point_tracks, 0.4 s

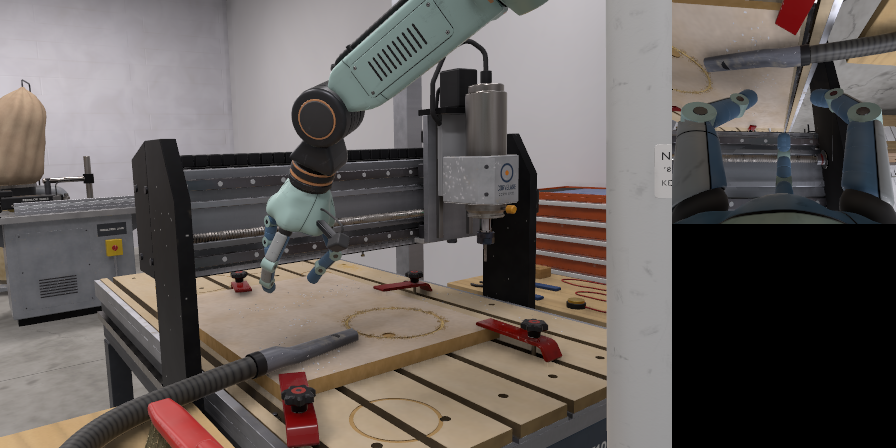R -74 67 819, -26 82 51, -96 -19 -20, 68, tips 0 -42 146, 36 21 147, -36 21 147. Camera 359, -3 -99 -13
0: (303.4, 200.3, 0.758)
1: (313.3, 274.0, 0.827)
2: (254.7, 263.7, 0.810)
3: (0.000, -0.042, 0.146)
4: (0.036, 0.021, 0.147)
5: (-0.036, 0.021, 0.147)

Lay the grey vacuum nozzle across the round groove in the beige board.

0: (296.4, 218.3, 0.771)
1: (305.1, 297.7, 0.822)
2: (249.7, 277.5, 0.828)
3: (0.000, -0.043, 0.147)
4: (0.037, 0.021, 0.147)
5: (-0.037, 0.021, 0.147)
